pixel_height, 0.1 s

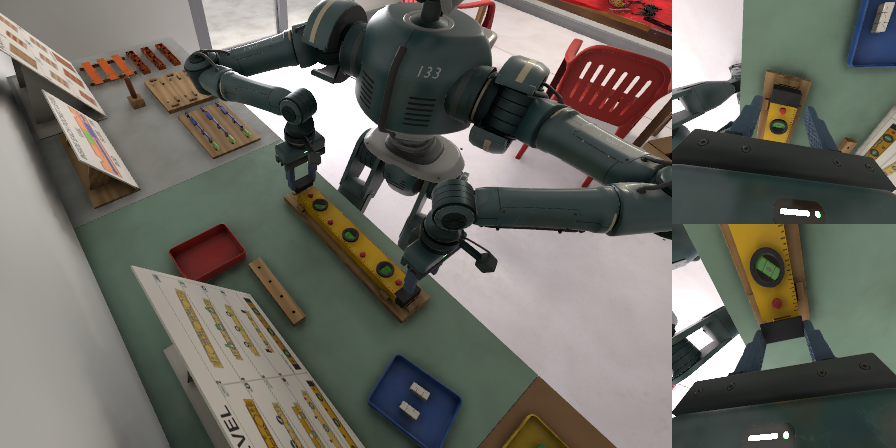R -58 634 660, 1 100 0, -78 0 -62, 51. L 193 597 360, 0 100 0, -78 0 -63, 58. Base. Camera 707, 4 77 63, 100 -5 0

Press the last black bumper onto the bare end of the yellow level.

R301179073500500500492 L420276110 B500500500
